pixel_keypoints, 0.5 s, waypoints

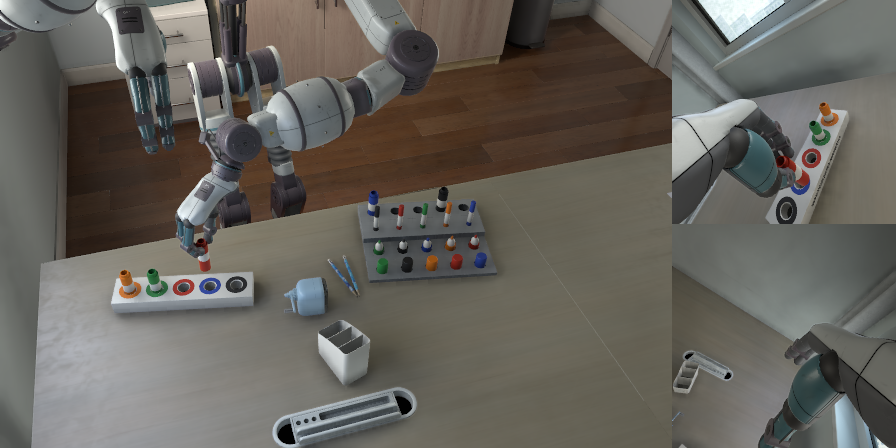R -271 -171 972, -1 71 70, 25 68 -69, 119, tips 21 -14 152, 30 130 154, 6 130 155. L -299 40 1413, -6 74 67, 56 -53 64, 15, tips 21 -39 153, 34 -74 155, 9 -76 154. Camera 1932, 1 -71 -70

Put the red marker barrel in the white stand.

R307226500320296500326372500 L336489497345546494338553500t501487497i499507498m500505498
